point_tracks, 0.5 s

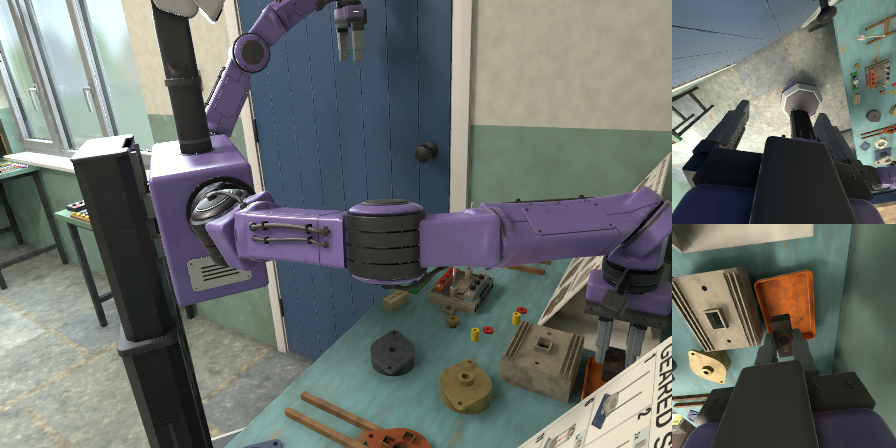R 406 191 653, 8 92 37, 85 14 -52, 25. L 42 -460 1234, 8 92 37, 34 33 -88, 94. Base. Camera 543, -8 -92 -37
0: (628.4, 282.1, 0.608)
1: (596.9, 350.0, 0.665)
2: (632.9, 359.0, 0.642)
10: (347.3, 6.9, 1.189)
11: (358.4, 55.1, 1.184)
12: (343.1, 55.2, 1.284)
base: (0.000, 0.000, 0.000)

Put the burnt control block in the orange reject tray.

0: (628.1, 288.9, 0.612)
1: (606.5, 358.3, 0.662)
2: (622.8, 362.4, 0.652)
10: (347.0, 6.8, 1.189)
11: (358.2, 55.1, 1.184)
12: (342.8, 55.1, 1.284)
